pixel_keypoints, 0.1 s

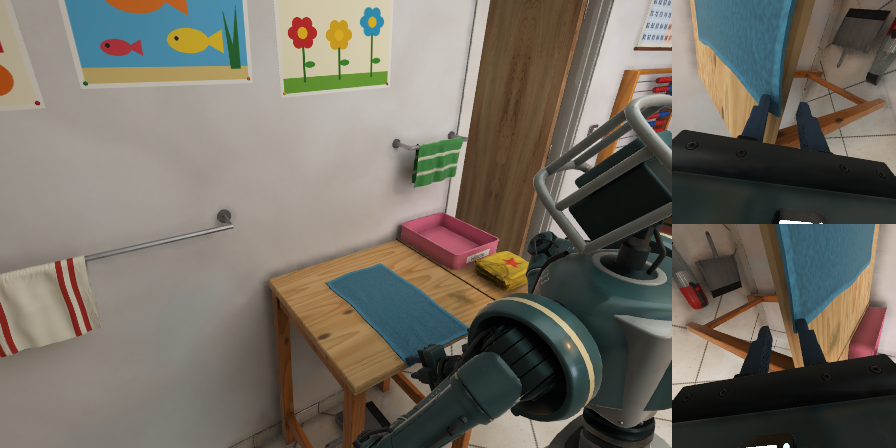R 404 328 1096, -41 26 87, -32 -94 13, 31. L 205 377 994, -42 26 87, 32 94 -12, 33. Base. Camera 762, 1 -90 -43

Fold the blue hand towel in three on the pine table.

R669662499639673500634652499 L605714500579722500573697500 B500500500
